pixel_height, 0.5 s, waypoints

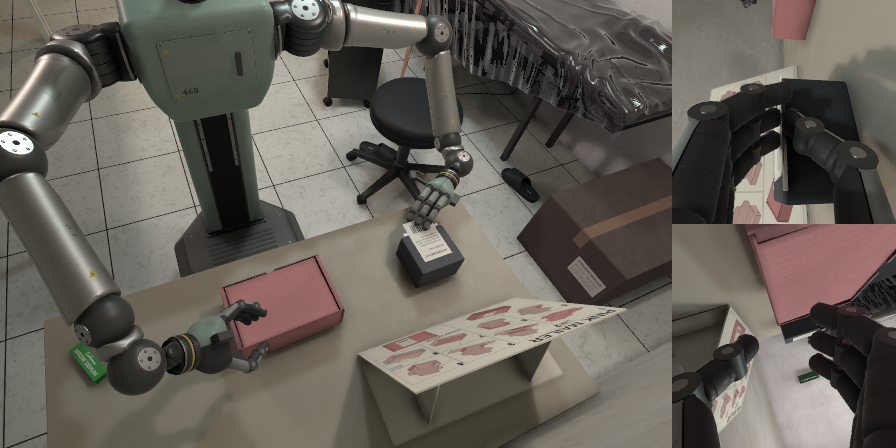R -93 758 281, 62 63 47, -41 -25 88, 40, tips 0 -29 145, 23 28 146, 0 28 146, -23 27 146. L 270 823 602, -56 9 -82, 4 100 8, 0, tips 0 6 144, 23 -4 145, 0 -8 147, -23 -8 146. Base. Camera 898, 6 81 58, 100 -7 0

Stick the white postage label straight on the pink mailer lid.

R256331141500500500501t500500500i500500500m500500500r500501500 L420214102500500500501t500491495i500501500m500511496r500505498 B500500500
